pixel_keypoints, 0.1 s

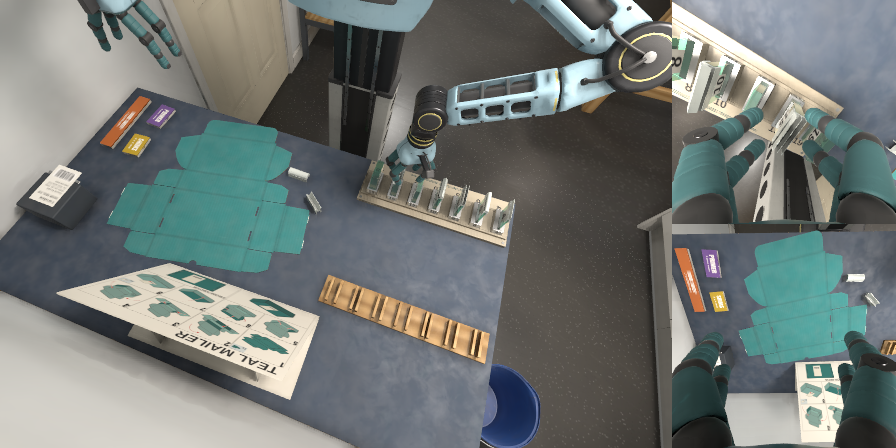R -376 -339 622, -2 43 90, 94 32 -14, 112, tips 19 -66 131, 19 66 131, -19 66 131, -19 -66 131. L 183 -128 834, -1 43 90, -99 15 -8, 39, tips 19 28 131, 19 -27 131, -19 -27 131, -19 27 131. Base. Camera 830, 2 -43 -90

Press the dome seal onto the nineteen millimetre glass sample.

R264137501i500500500m500500500 L558371510538423504561412512i500500500m500500500r500500500 B500500500
